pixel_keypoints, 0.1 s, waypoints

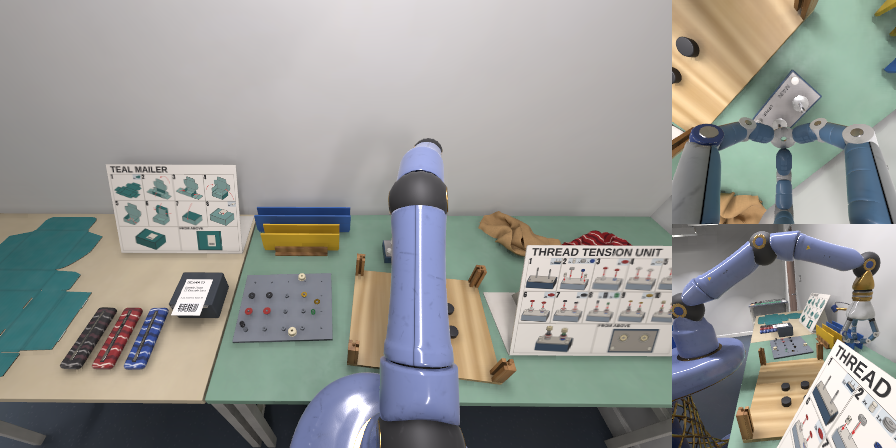R 226 7 924, -3 75 66, -16 -65 74, 23, tips 0 -21 132, 17 9 132, -17 10 132. Base. Camera 788, 0 -72 -69

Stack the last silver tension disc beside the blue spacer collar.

R587456518580506525578497513t500502499i496498498m503497498
